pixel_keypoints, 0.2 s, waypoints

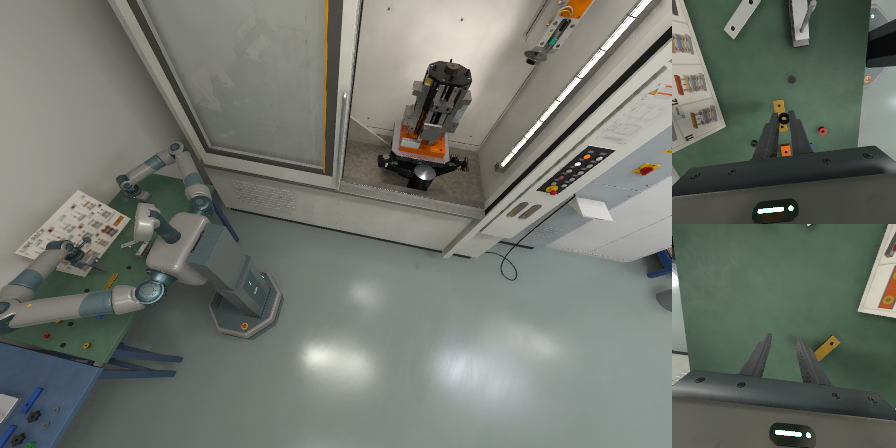R -1229 -103 1613, -5 53 85, -98 -19 6, 46. L -1295 249 1342, -5 53 85, 98 19 -6, 19. Base. Camera 1460, 5 -52 -85

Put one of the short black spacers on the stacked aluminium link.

R305457502321475503312472503 L258531520276546520273545519 B500500500
